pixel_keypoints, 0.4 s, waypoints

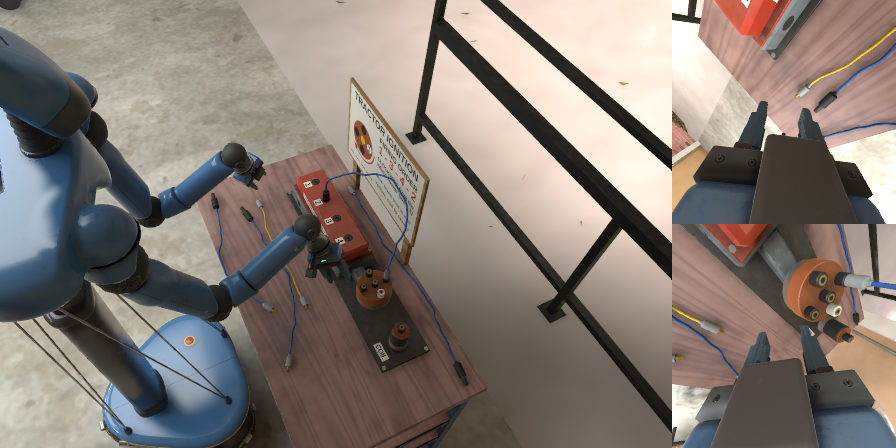R 8 156 1561, 38 66 65, 91 -17 -37, 45. L -264 -151 1762, 16 23 96, -49 86 -12, 46. Base. Camera 2319, 1 -59 -81

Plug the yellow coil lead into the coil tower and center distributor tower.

R466536534470587515490576526 L419431524413451524428433525 B500500500
